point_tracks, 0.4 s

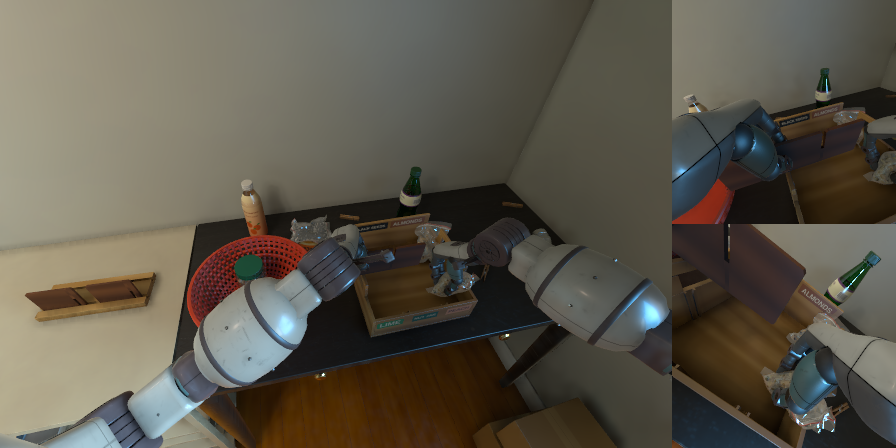R 300 164 857, 3 83 56, -31 -53 79, 22, tips 23 32 153, 30 72 155, 6 77 156. L 68 92 760, 38 51 77, 21 77 -61, 0, tips 21 -46 153, 29 -67 154, 5 -66 154. Base. Head 12 44. Camera 1528, 0 -72 -69
0: (450.0, 248.1, 0.790)
1: (446.6, 286.8, 0.841)
2: (437.7, 276.6, 0.874)
3: (0.023, 0.032, 0.153)
4: (0.030, 0.072, 0.155)
5: (0.006, 0.077, 0.156)
10: (344.9, 237.2, 0.668)
11: (363.3, 263.5, 0.754)
12: (361.2, 256.7, 0.766)
13: (0.021, -0.046, 0.153)
14: (0.029, -0.067, 0.154)
15: (0.005, -0.066, 0.154)
base: (0.000, 0.000, 0.000)
head: (0.211, 0.768)

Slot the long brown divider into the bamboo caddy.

0: (453.0, 243.4, 0.769)
1: (445.0, 279.8, 0.831)
2: (440.3, 274.1, 0.849)
3: (0.023, 0.048, 0.149)
4: (0.030, 0.057, 0.151)
5: (0.006, 0.064, 0.152)
10: (345.1, 238.5, 0.670)
11: (363.2, 264.7, 0.757)
12: (361.1, 258.0, 0.769)
13: (0.023, -0.067, 0.145)
14: (0.029, -0.053, 0.149)
15: (0.006, -0.059, 0.150)
head: (0.208, 0.768)
